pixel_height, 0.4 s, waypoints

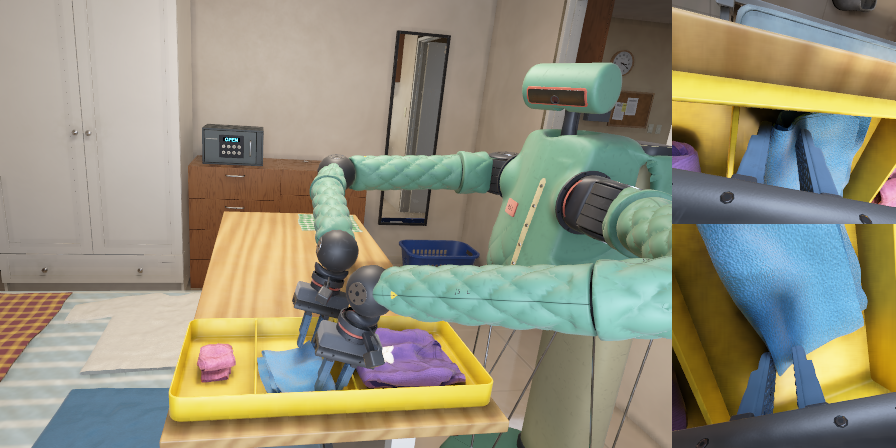R -26 517 871, -24 96 -14, -95 -26 -15, 18. L 22 520 723, -29 96 3, -95 -29 -14, 25. Base. Camera 546, 2 28 96, 100 -7 0

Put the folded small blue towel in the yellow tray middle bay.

R306341029500500499500 L327386027501500496500 B500500500
